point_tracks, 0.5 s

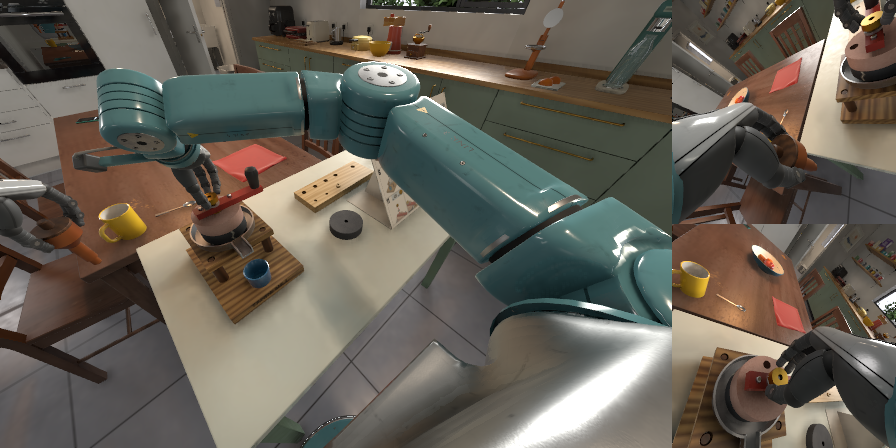R -265 -58 465, 0 70 71, -23 -69 68, 31, tips 17 24 124, 22 70 125, 4 70 125. L -502 14 409, 0 70 71, 2 71 -70, 46, tips 15 -14 124, 21 -74 125, 4 -75 124. Base. Camera 495, 0 -70 -71
0: (178.9, 138.9, 0.380)
1: (205.2, 202.8, 0.448)
2: (209.3, 187.7, 0.483)
3: (0.017, 0.024, 0.124)
4: (0.022, 0.070, 0.125)
5: (0.004, 0.070, 0.125)
10: (-12.5, 174.2, 0.324)
11: (43.9, 244.6, 0.386)
12: (74.5, 218.0, 0.432)
13: (0.015, -0.014, 0.124)
14: (0.021, -0.074, 0.125)
15: (0.004, -0.075, 0.124)
base: (0.000, 0.000, 0.000)

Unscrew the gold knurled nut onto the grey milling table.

0: (178.9, 138.6, 0.380)
1: (201.3, 198.4, 0.457)
2: (212.6, 190.7, 0.475)
3: (0.016, 0.035, 0.122)
4: (0.021, 0.063, 0.123)
5: (0.004, 0.067, 0.124)
10: (-12.7, 173.9, 0.323)
11: (47.7, 241.1, 0.391)
12: (71.2, 220.6, 0.427)
13: (0.017, -0.041, 0.119)
14: (0.020, -0.057, 0.121)
15: (0.005, -0.064, 0.121)
